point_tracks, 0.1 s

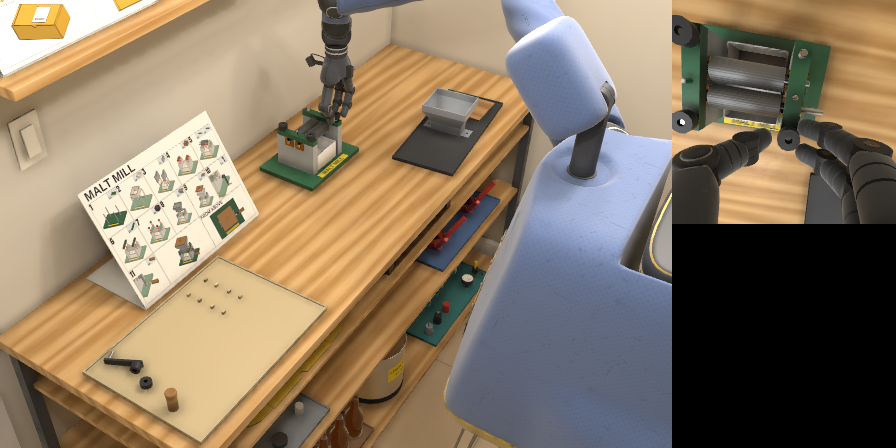R -3 -305 2216, -2 78 62, 47 -55 70, 27, tips 0 -25 177, 15 24 178, -15 24 178. Base. Camera 1297, 1 -78 -63
0: (334.7, 72.8, 2.141)
1: (330.0, 115.9, 2.199)
2: (338.0, 108.2, 2.232)
3: (0.000, -0.025, 0.177)
4: (0.015, 0.024, 0.178)
5: (-0.015, 0.024, 0.178)
base: (0.000, 0.000, 0.000)

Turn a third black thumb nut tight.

0: (334.6, 72.8, 2.141)
1: (330.5, 115.4, 2.201)
2: (337.5, 108.7, 2.230)
3: (0.000, -0.021, 0.177)
4: (0.015, 0.019, 0.178)
5: (-0.015, 0.021, 0.179)
